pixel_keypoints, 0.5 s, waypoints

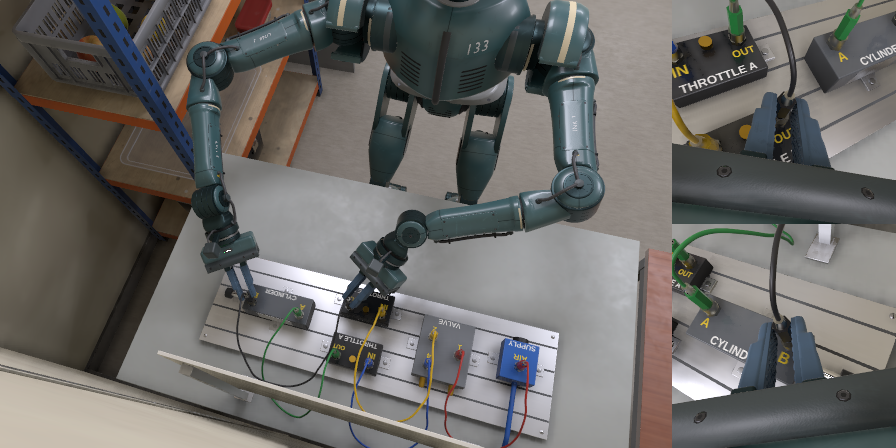R -191 146 1084, 30 92 27, -94 32 -5, 14. L 34 158 1081, -55 72 43, -62 -69 37, 14. Base. Camera 1893, -8 -42 -91

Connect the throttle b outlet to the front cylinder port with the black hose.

R392528512416600511408605512 L548555512513606509519616514 B500500500
